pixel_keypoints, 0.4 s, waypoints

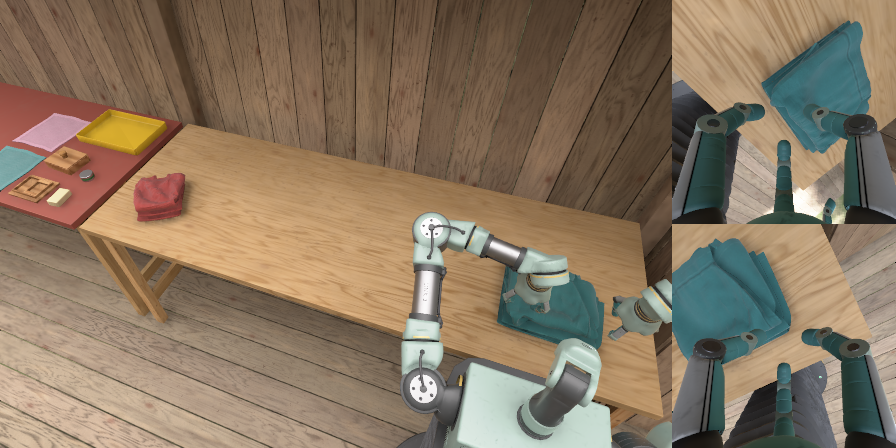R 764 269 1128, 19 43 88, 17 87 -46, 47, tips 0 -32 147, 27 16 146, -27 16 147. L 531 207 1192, 16 42 89, 37 -86 34, 52, tips 0 34 147, 29 -17 147, -29 -17 147. Base. Camera 1226, -3 -67 -74

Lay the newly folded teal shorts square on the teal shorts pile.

R814618462784615468798657465t500498500i502501500m499500500 L702574464692575469687615465t500501500i502499500m499499500 B500500500
